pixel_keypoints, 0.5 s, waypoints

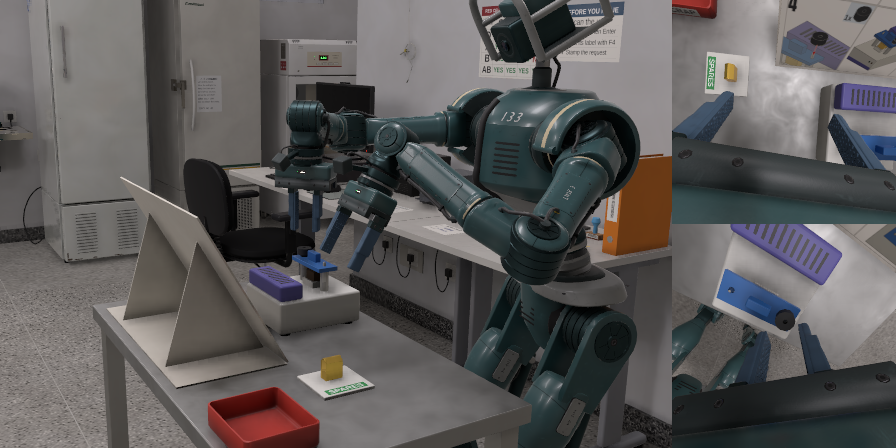R -60 1 1478, -2 97 22, -95 -8 29, 34. L 9 51 1274, -45 89 2, -39 -22 90, 110. Base. Camera 503, 1 -98 -22

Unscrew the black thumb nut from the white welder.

R468444507481535507455531506 B500500500
